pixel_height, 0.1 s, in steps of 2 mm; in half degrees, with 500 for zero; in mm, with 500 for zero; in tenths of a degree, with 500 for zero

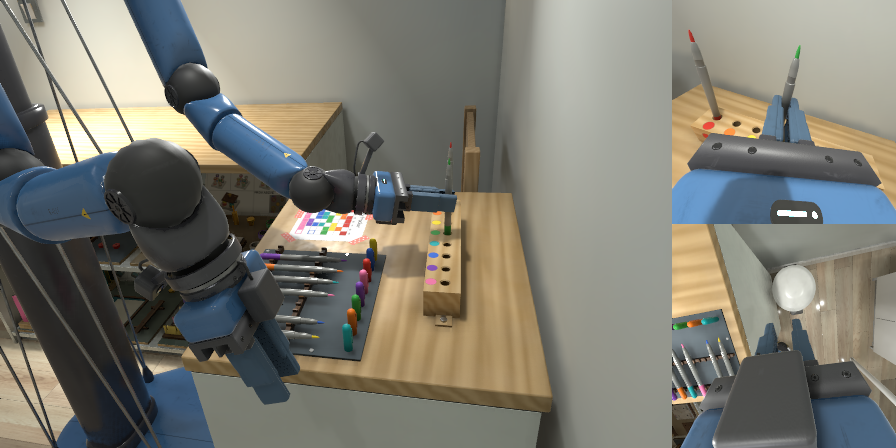R -89 360 351, 33 94 -7, -22 0 -97, 24. L 153 365 721, 99 17 -1, -1 0 -100, 10. Base. Camera 1273, -4 48 88, 100 9 0

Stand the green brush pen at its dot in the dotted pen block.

R277377456 L445206448500500500490 B500500500
